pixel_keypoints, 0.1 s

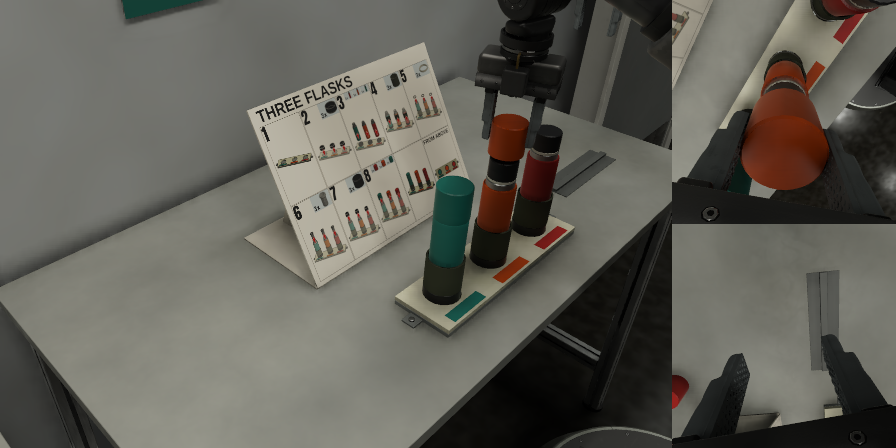R 511 -391 1261, 0 81 58, 79 36 -50, 56. L 254 -133 940, -1 81 58, 90 26 -35, 53. Base. Camera 687, 0 -81 -58

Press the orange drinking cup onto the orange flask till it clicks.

R771123499 L684255504690378506649365502 B500500500
